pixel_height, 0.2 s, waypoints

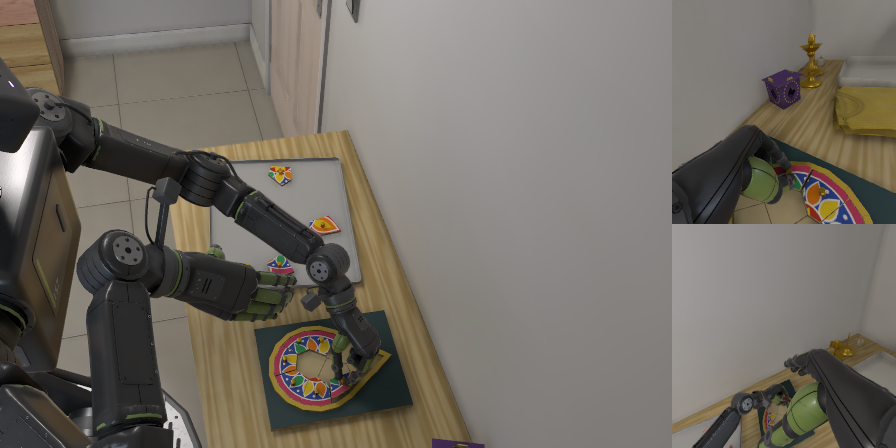R -55 815 595, 27 68 68, 91 6 -42, 96, tips 15 -12 123, 21 106 124, 4 106 125, -13 107 122, -28 104 102. L 113 1214 641, -21 89 -41, -88 0 47, 0, tips 15 -35 124, 16 -56 125, 7 -44 64, -10 -42 57, -22 -42 52. Base. Camera 1264, 6 77 64, 100 -8 0

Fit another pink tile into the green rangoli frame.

R251267449500500500500 L344376049500500500500t501493498i501505498m500500500r500500500l500500500 B500500500
